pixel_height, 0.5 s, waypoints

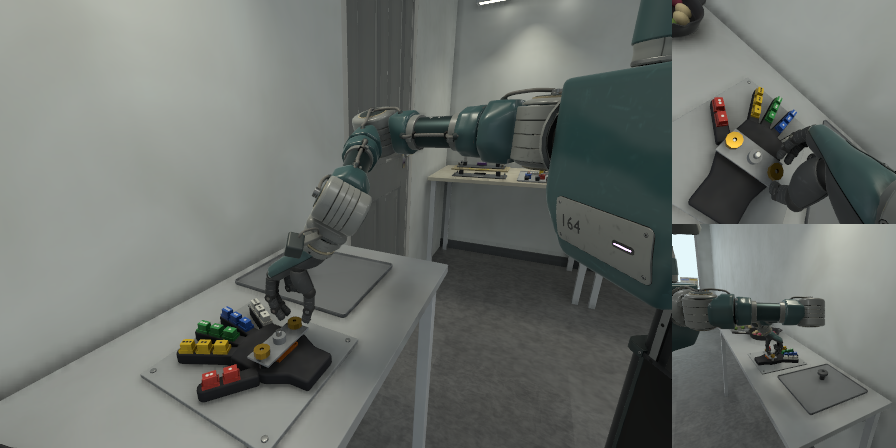R -85 329 499, 6 100 -3, -88 6 46, 32, tips 15 23 124, 24 70 125, 7 70 125, -10 40 66, -21 39 59. Base. Camera 407, -1 31 95, 100 3 0

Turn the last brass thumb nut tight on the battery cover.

R293312079499386500501t500500500i500500500m500500500r500500499l500500500 B500500500
